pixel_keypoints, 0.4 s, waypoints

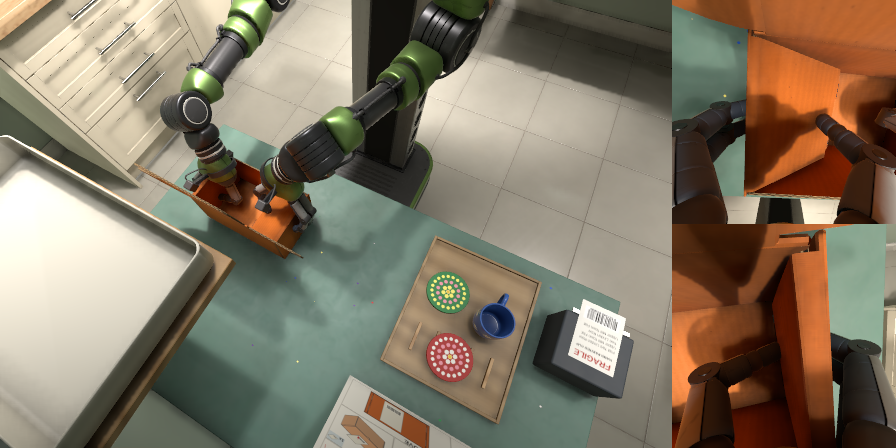R -289 -64 844, -25 52 82, -84 -54 8, 3, tips 0 -9 127, 12 11 129, -12 11 128. L -114 -15 755, -9 61 79, -87 -43 24, 66, tips 0 44 142, 12 -39 140, -12 -40 140. Base. Camera 753, -5 -40 -91

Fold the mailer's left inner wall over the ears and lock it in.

R381413504386462504381458503t500514491i500483488m500490495 L448439510436484507463505511t500491497i500503501m500503501 B500500500
